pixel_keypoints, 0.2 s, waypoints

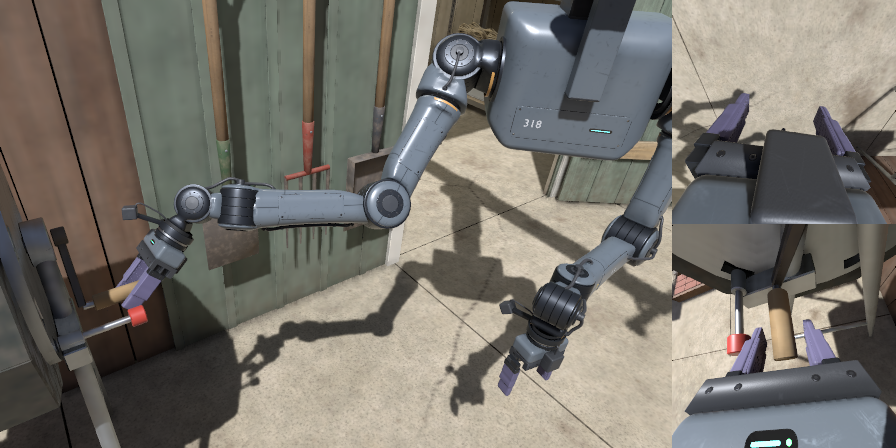R -382 132 888, -58 81 -7, -55 -33 77, 53. L 389 319 993, -6 82 57, -91 18 -36, 94. Base. Camera 1389, 4 -83 -56

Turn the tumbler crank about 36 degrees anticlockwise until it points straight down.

R333526500296612517292600484 L704669500 B500500500
